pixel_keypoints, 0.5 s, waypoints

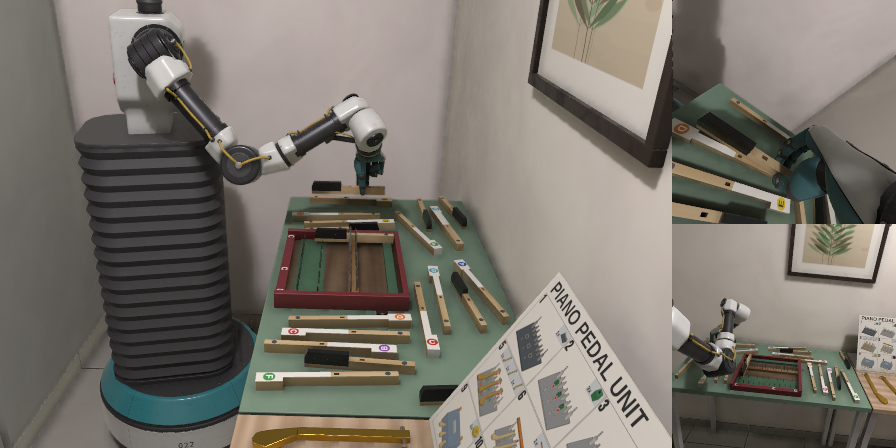R 72 -96 1547, 0 89 45, 10 -45 89, 7, tips 15 35 125, 24 58 125, 7 58 126, -10 42 56, -22 41 51. Base. Camera 665, 2 -91 -42

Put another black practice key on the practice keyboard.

R533412407532483411532478408t501515495i498492497m499492496r500500501l501499501 B500500500
